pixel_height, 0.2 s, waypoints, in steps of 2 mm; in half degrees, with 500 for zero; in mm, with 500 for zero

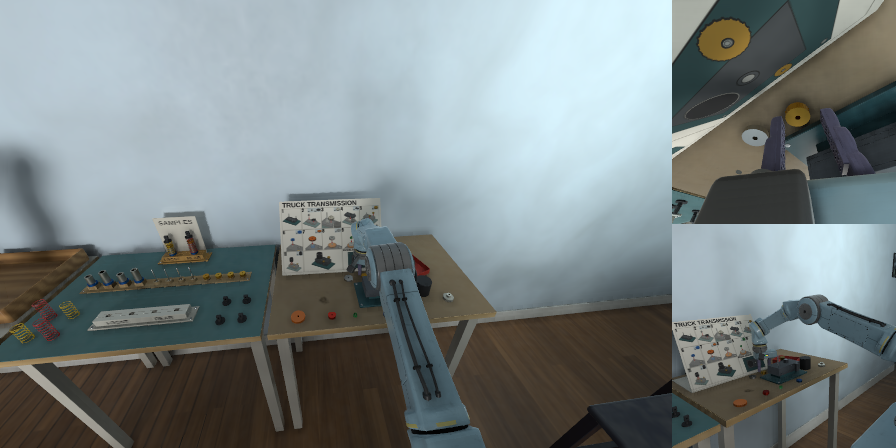R 101 660 741, 0 100 0, 95 0 -32, 37. Camera 1488, 0 51 86, 100 0 0

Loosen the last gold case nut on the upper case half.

R362264431500523500500
